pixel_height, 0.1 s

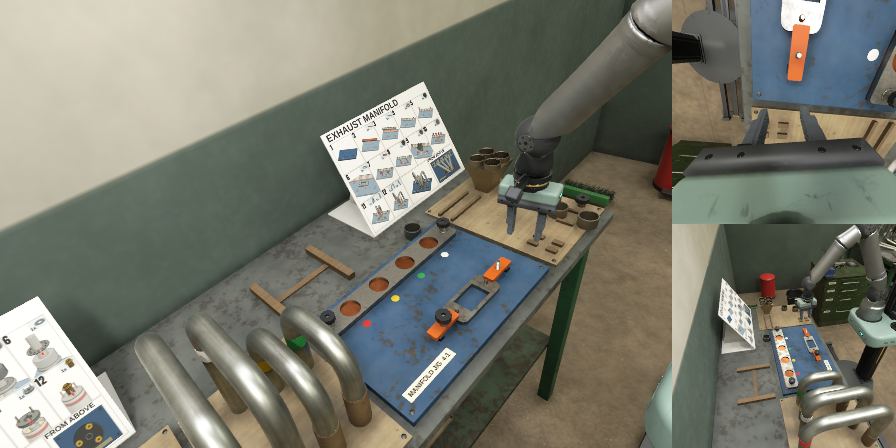R 314 598 709, -1 100 0, -80 0 60, 45. Base. Camera 675, -10 58 81, 99 16 0

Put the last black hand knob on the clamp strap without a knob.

R536220075500487499500 B500500500
